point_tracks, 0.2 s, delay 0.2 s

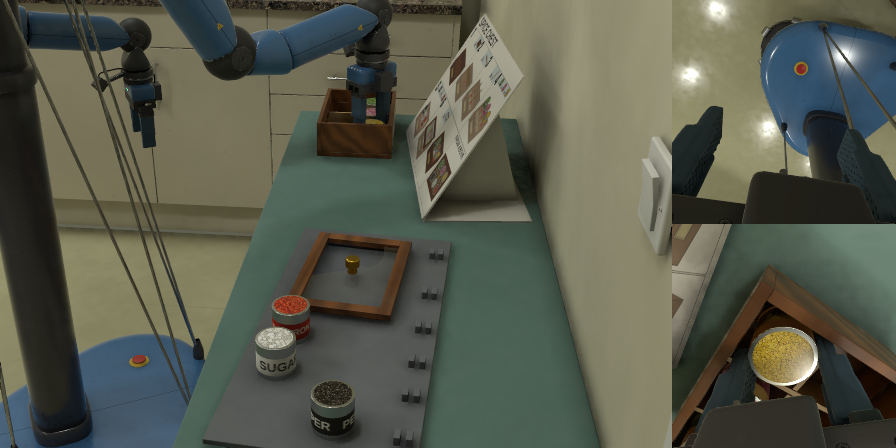R 71 -209 1772, -1 89 46, -77 29 -57, 51. L -431 -202 1936, 0 89 46, 40 42 -81, 94. Base. Camera 1542, 1 -89 -46
0: (371.1, 64.3, 1.717)
1: (382.4, 117.4, 1.792)
2: (356.7, 125.0, 1.752)
10: (137.5, 81.3, 1.881)
11: (148.5, 141.7, 1.889)
12: (137.5, 124.4, 1.982)
base: (0.000, 0.000, 0.000)

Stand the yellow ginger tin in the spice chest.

0: (371.2, 64.9, 1.718)
1: (385.1, 117.1, 1.797)
2: (353.9, 126.3, 1.749)
10: (137.6, 81.3, 1.881)
11: (148.6, 141.6, 1.890)
12: (137.6, 124.4, 1.982)
